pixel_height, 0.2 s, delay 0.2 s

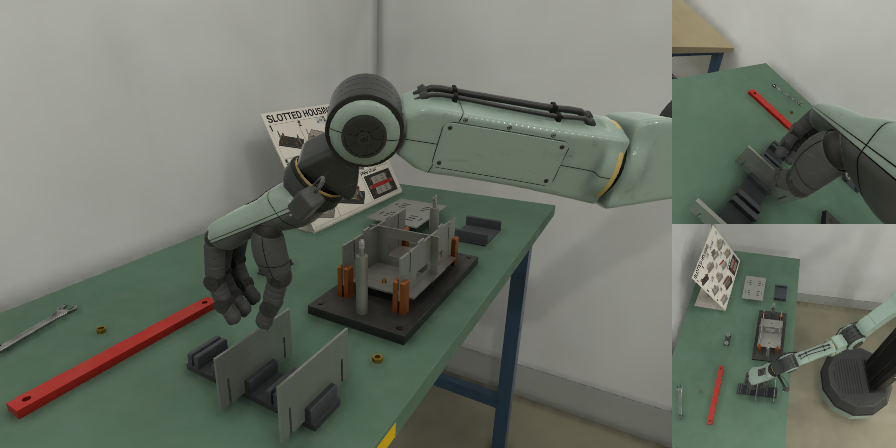R -106 280 494, -5 100 2, -91 -5 41, 18, tips 19 38 149, 27 75 150, 5 75 150, -16 75 145. Base. Camera 390, -1 33 94, 100 2 0

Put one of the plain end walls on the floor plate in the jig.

R252337073500500500501t500500500m500500500 B500500500
